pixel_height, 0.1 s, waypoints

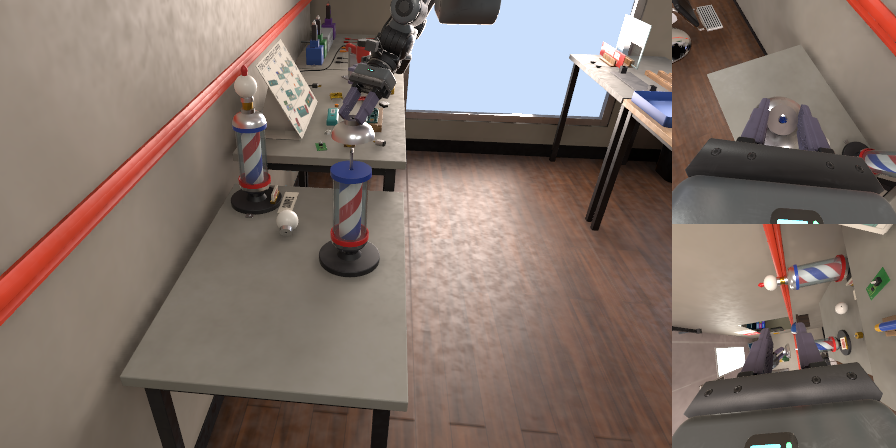R 61 492 1747, -66 0 -75, 0 100 0, 34. L 39 401 1102, -50 66 -56, -75 0 66, 40. Base. Camera 822, 0 54 84, 100 0 0

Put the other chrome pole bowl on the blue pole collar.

R352075329 L351116414500500500490 B500499500
